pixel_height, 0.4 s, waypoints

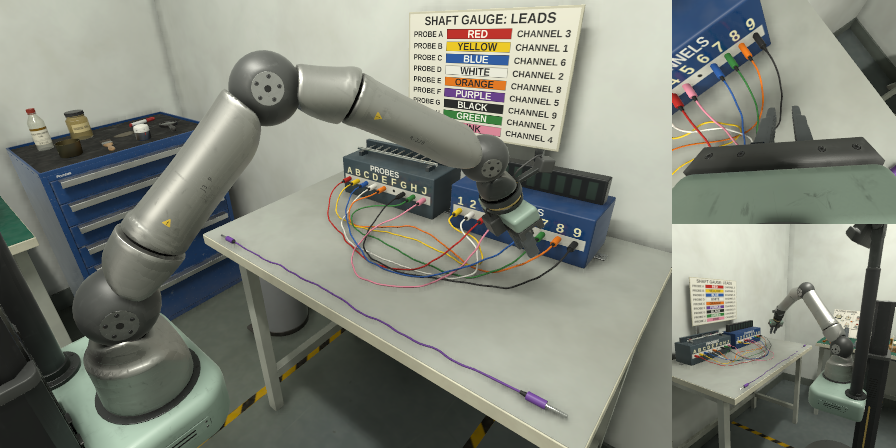R 329 444 686, 48 87 13, 26 0 -96, 22. Base. Camera 557, -4 47 88, 100 7 0

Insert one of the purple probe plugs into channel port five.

R531284110500557500500 B500500500
